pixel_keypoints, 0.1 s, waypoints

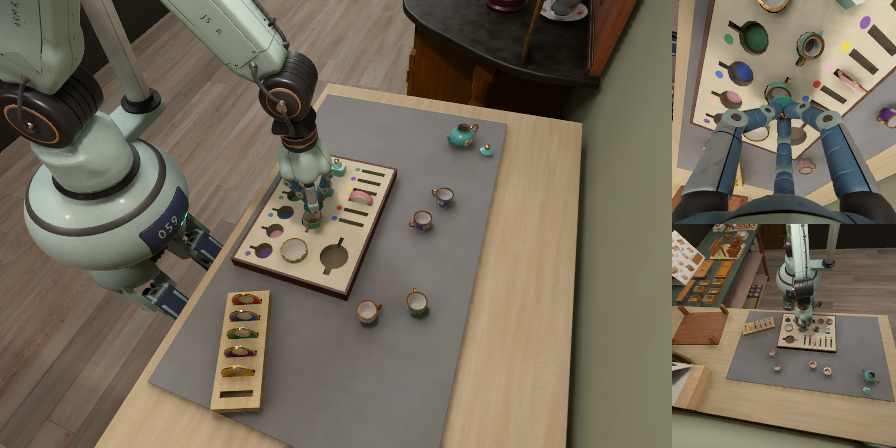R -45 -48 769, 9 58 81, 93 24 -27, 6, tips 0 -11 147, 8 4 146, -11 7 147. Base. Camera 682, -8 -59 -80

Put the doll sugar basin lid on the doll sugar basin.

R464405512468468509477471512t500508496i490494494m510493494 B499500500
